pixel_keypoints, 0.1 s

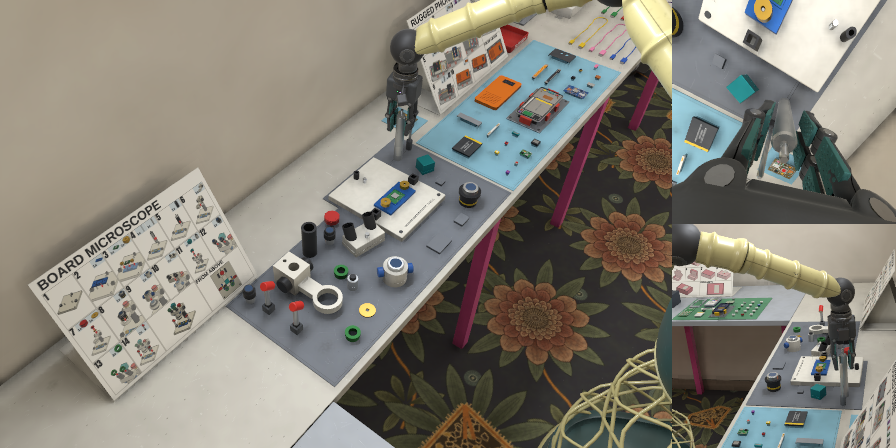R 176 -272 1737, 0 69 72, -90 -32 31, 35. Camera 1204, 0 -68 -73

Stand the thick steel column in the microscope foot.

R567293500569351502558347498
